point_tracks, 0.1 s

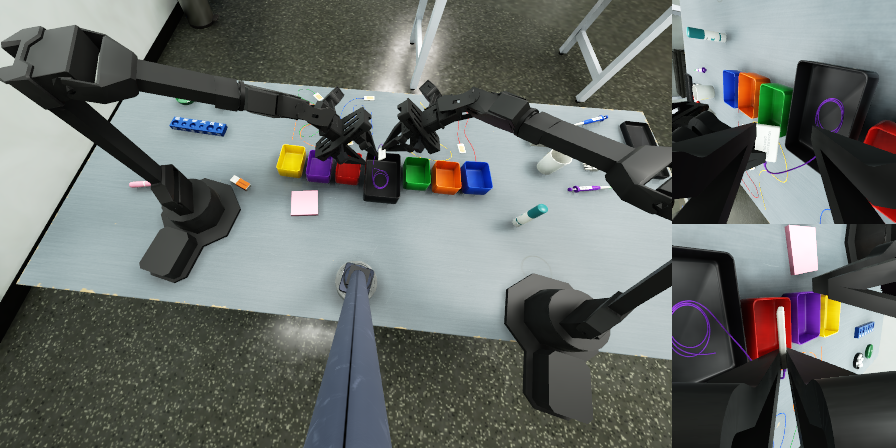R 125 -193 614, -71 20 67, -70 -33 -63, 3. L 77 -162 592, 73 27 63, -68 27 68, 36. Camera 1503, 0 -38 -93
0: (432.5, 122.2, 0.533)
1: (387.8, 147.7, 0.621)
2: (382.6, 142.8, 0.607)
10: (329.7, 129.8, 0.516)
11: (358.3, 160.4, 0.611)
12: (376.4, 149.7, 0.573)

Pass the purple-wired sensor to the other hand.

0: (432.4, 122.2, 0.533)
1: (387.5, 147.4, 0.620)
2: (382.9, 143.1, 0.608)
10: (334.4, 126.9, 0.519)
11: (361.6, 157.8, 0.614)
12: (380.0, 147.5, 0.576)
